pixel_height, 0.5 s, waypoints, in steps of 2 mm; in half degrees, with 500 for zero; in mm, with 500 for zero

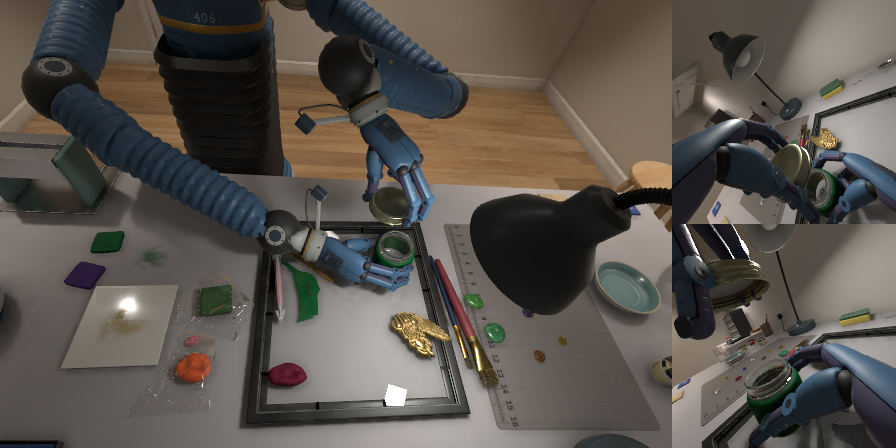R 156 568 393, 86 35 37, 44 -12 -89, 83, tips 14 -7 144, 24 91 142, 6 90 143, -9 33 61. L 122 431 398, 15 98 -15, -68 21 70, 81, tips 15 8 143, 24 -88 143, 5 -89 143, -9 -35 58. Camera 1358, 6 77 63, 100 -7 0

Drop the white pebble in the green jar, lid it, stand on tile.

R392251398500500500483t502527504i499483498m499482497r500502497 L387205463500500500486t499486502i499511499m501512498r500500500
